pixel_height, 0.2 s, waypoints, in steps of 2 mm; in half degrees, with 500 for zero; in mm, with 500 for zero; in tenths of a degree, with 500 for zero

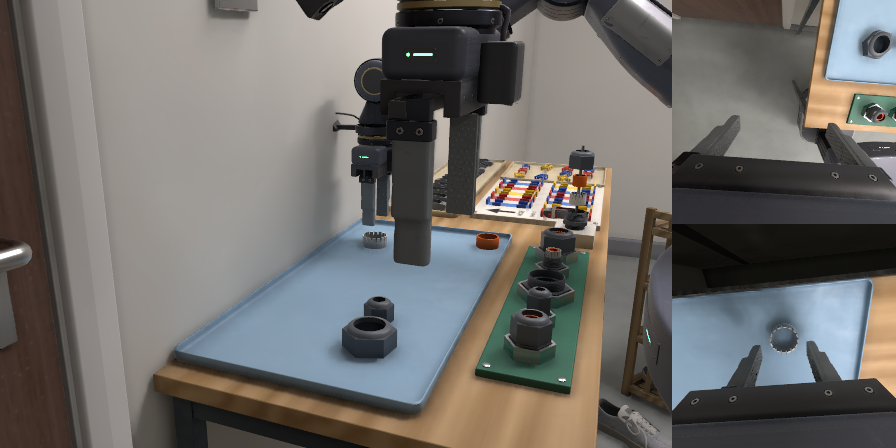R 66 283 1025, 0 100 -1, 41 1 91, 56. L 69 113 400, 0 100 0, 41 0 91, 110. Base. Camera 1164, 0 28 96, 100 1 0

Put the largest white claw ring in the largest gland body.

R374226429500500500500 L438216525500500500500 B500500500
